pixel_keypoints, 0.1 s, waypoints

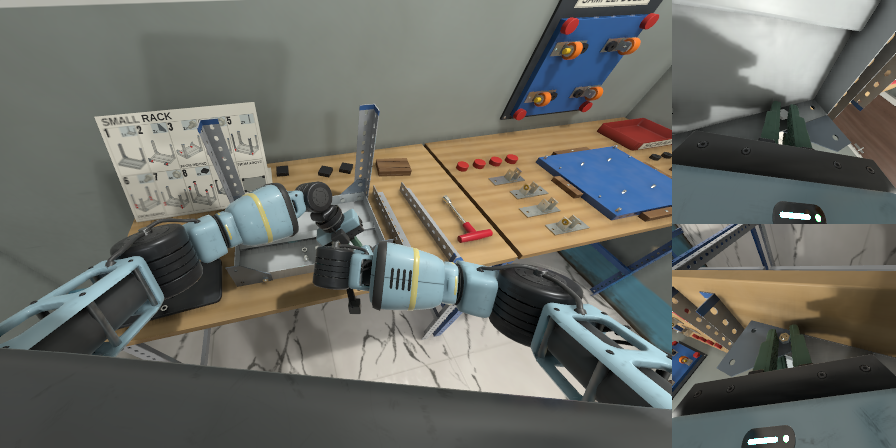R 69 105 644, 36 13 93, -84 47 26, 18. L 63 81 665, 56 68 46, 83 -48 -29, 12. Base. Head 5 49. Camera 576, 0 -66 -75

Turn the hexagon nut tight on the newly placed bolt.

R511560502532553502519562502 L498499499527543500519549496 B500500500 E504500
